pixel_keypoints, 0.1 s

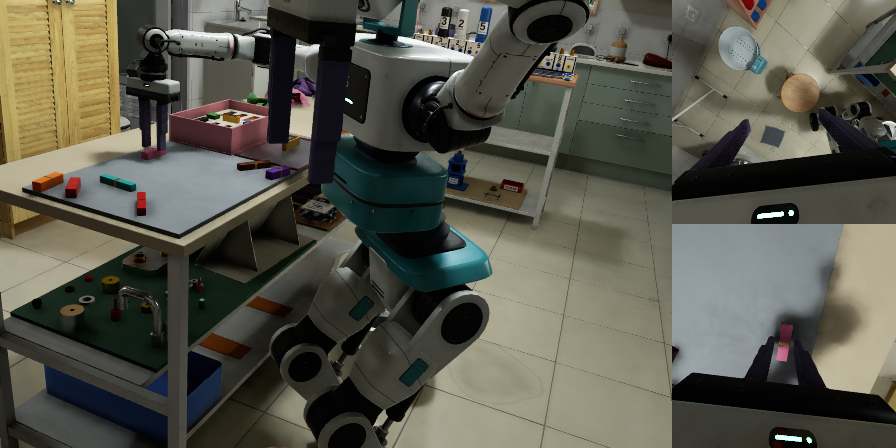R -465 -205 1570, -10 92 38, -91 -24 33, 35. L -41 -79 658, -10 92 38, -38 -39 84, 128. Base. Camera 508, 10 -92 -38

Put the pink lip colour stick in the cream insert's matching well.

R318316503327389503310383503 B500500500
